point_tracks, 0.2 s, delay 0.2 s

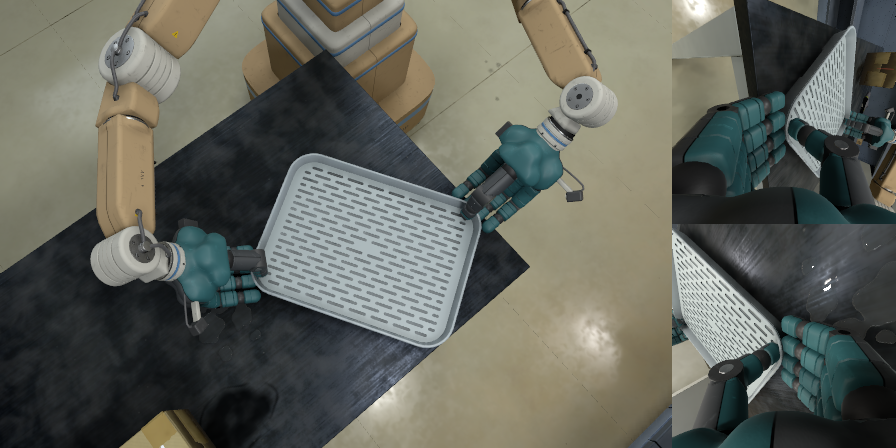R -158 88 1016, 54 16 82, -82 33 48, 0, tips 0 -17 179, 43 7 182, 14 7 182, -14 7 182, -43 7 182. L 266 -32 1057, -58 64 50, -52 17 -83, 1, tips 0 18 180, 43 -9 183, 14 -9 183, -14 -9 183, -43 -9 183. Camera 1778, 1 -30 -95
0: (200.3, 264.9, 0.917)
1: (253.1, 269.5, 1.012)
2: (245.0, 272.6, 1.021)
3: (0.000, -0.017, 0.179)
4: (0.043, 0.007, 0.182)
5: (0.014, 0.007, 0.182)
6: (-0.014, 0.007, 0.182)
7: (-0.043, 0.007, 0.182)
10: (521.9, 162.2, 0.997)
11: (472.8, 206.8, 1.048)
12: (476.3, 205.2, 1.065)
13: (0.000, 0.018, 0.180)
14: (0.043, -0.009, 0.183)
15: (0.014, -0.009, 0.183)
16: (-0.014, -0.009, 0.183)
17: (-0.043, -0.009, 0.183)

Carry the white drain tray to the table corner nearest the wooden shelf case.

0: (199.3, 265.3, 0.918)
1: (252.2, 269.9, 1.012)
2: (244.1, 273.0, 1.022)
3: (0.000, -0.001, 0.172)
4: (0.043, 0.003, 0.180)
5: (0.014, 0.003, 0.180)
6: (-0.014, 0.003, 0.180)
7: (-0.043, 0.003, 0.180)
10: (523.0, 162.2, 1.000)
11: (474.1, 206.8, 1.051)
12: (477.4, 205.2, 1.068)
13: (0.000, 0.001, 0.173)
14: (0.043, -0.004, 0.181)
15: (0.014, -0.004, 0.180)
16: (-0.014, -0.004, 0.180)
17: (-0.043, -0.003, 0.181)
